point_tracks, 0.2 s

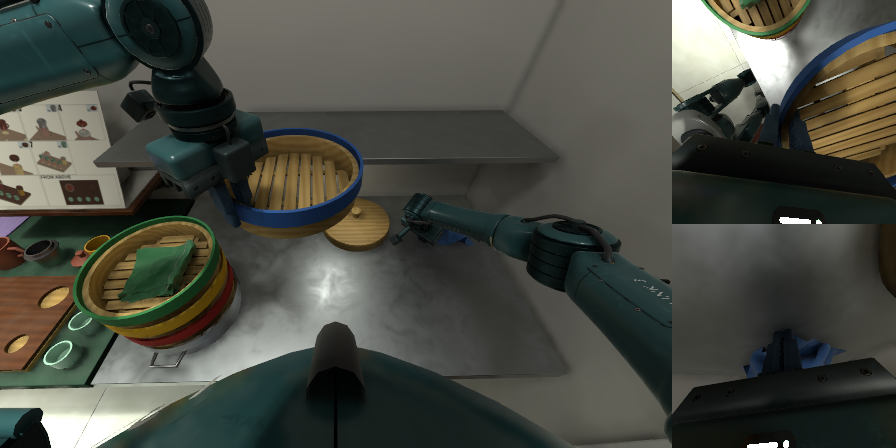R 276 44 785, 35 39 85, -66 -54 52, 2. L -135 -16 345, 0 69 72, 56 -60 57, 14. Base. Head 0 46. Camera 608, 0 -70 -72
0: (420.0, 221.9, 0.683)
1: (425.3, 238.9, 0.779)
2: (419.3, 234.8, 0.791)
10: (205.8, 128.2, 0.259)
11: (247.4, 204.7, 0.355)
12: (228.1, 218.8, 0.336)
base: (0.000, 0.000, 0.000)
head: (-0.001, 0.800)

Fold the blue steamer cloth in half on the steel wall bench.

0: (420.3, 222.5, 0.684)
1: (425.5, 239.3, 0.780)
2: (419.9, 235.5, 0.791)
10: (211.0, 156.4, 0.263)
11: (248.7, 227.6, 0.355)
12: (236.0, 235.9, 0.344)
head: (0.002, 0.798)
